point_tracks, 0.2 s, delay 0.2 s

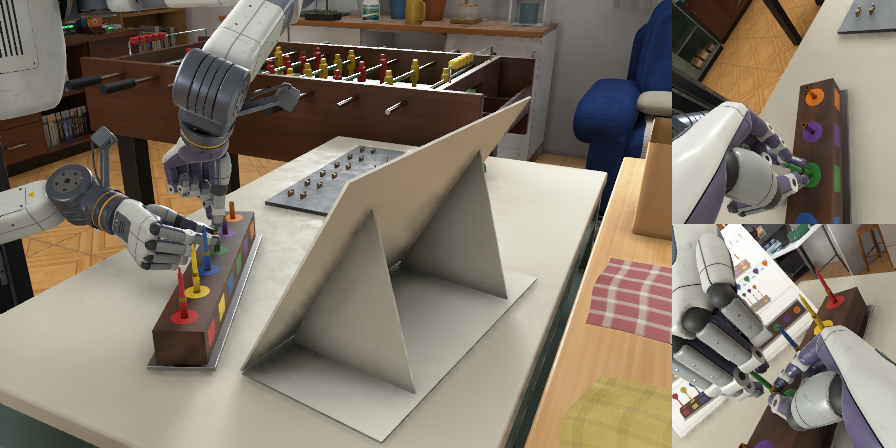R -177 19 905, 95 18 27, 18 39 -90, 0, tips 15 36 124, 16 54 126, 6 45 65, -10 42 57, -22 41 52. L -171 -15 894, 3 92 39, 47 34 -82, 5, tips 15 -32 124, 16 -61 125, 6 -43 73, -10 -41 64, -21 -39 57. Base. Camera 448, 0 -92 -40
0: (122.0, 221.2, 0.872)
1: (209.8, 233.8, 0.914)
2: (209.8, 239.5, 0.896)
3: (0.015, 0.036, 0.124)
4: (0.016, 0.054, 0.126)
5: (0.006, 0.045, 0.065)
6: (-0.010, 0.042, 0.057)
7: (-0.022, 0.041, 0.052)
10: (203.3, 128.8, 0.847)
11: (215.2, 215.4, 0.884)
12: (209.8, 209.8, 0.904)
13: (0.015, -0.032, 0.124)
14: (0.016, -0.061, 0.125)
15: (0.006, -0.043, 0.073)
16: (-0.010, -0.041, 0.064)
17: (-0.021, -0.039, 0.057)
base: (0.000, 0.000, 0.000)

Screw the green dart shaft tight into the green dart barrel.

0: (122.5, 221.4, 0.872)
1: (210.2, 234.0, 0.914)
2: (210.3, 239.7, 0.896)
3: (0.016, 0.043, 0.122)
4: (0.017, 0.049, 0.123)
5: (0.006, 0.044, 0.065)
6: (-0.010, 0.042, 0.058)
7: (-0.021, 0.040, 0.053)
10: (203.8, 129.4, 0.847)
11: (218.8, 214.9, 0.887)
12: (207.0, 211.3, 0.901)
13: (0.015, -0.033, 0.125)
14: (0.015, -0.061, 0.125)
15: (0.006, -0.043, 0.074)
16: (-0.010, -0.041, 0.066)
17: (-0.021, -0.039, 0.059)
